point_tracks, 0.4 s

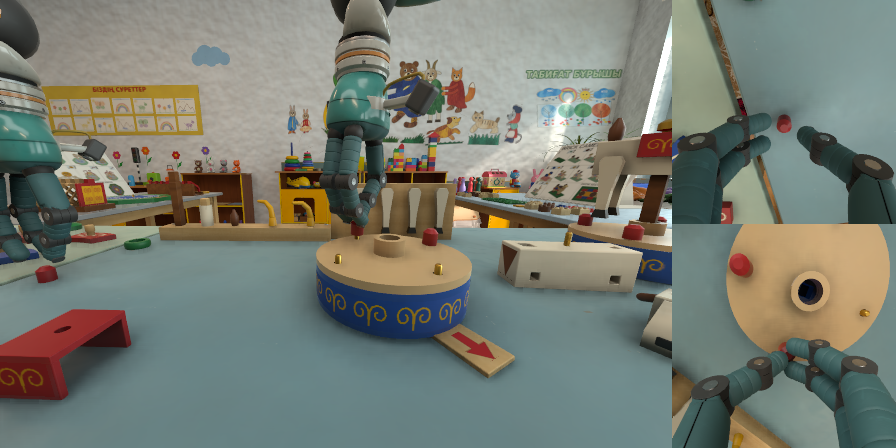R 28 -14 292, 0 98 20, -63 16 -76, 0, tips 0 -5 142, 12 10 146, -12 7 145. L -349 27 283, 0 98 21, 96 6 -27, 23, tips 0 21 145, 12 -19 146, -12 -19 147. Base. Head 6 12. Camera 127, 0 -98 -21
0: (360.1, 105.9, 0.268)
1: (362.0, 210.5, 0.300)
2: (352.9, 212.5, 0.285)
3: (0.000, -0.005, 0.142)
4: (0.012, 0.010, 0.146)
5: (-0.012, 0.007, 0.145)
10: (12.6, 139.2, 0.257)
11: (52.5, 247.3, 0.277)
12: (30.2, 244.1, 0.289)
13: (0.000, 0.021, 0.145)
14: (0.012, -0.019, 0.146)
15: (-0.012, -0.019, 0.147)
base: (0.000, 0.000, 0.000)
head: (0.111, 0.209)

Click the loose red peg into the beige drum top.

0: (359.7, 126.1, 0.273)
1: (361.7, 226.9, 0.305)
2: (352.7, 229.7, 0.290)
3: (0.000, -0.007, 0.143)
4: (0.012, 0.009, 0.145)
10: (12.9, 139.3, 0.257)
11: (52.8, 247.3, 0.277)
12: (30.4, 244.1, 0.289)
13: (0.000, 0.020, 0.145)
15: (-0.012, -0.020, 0.147)
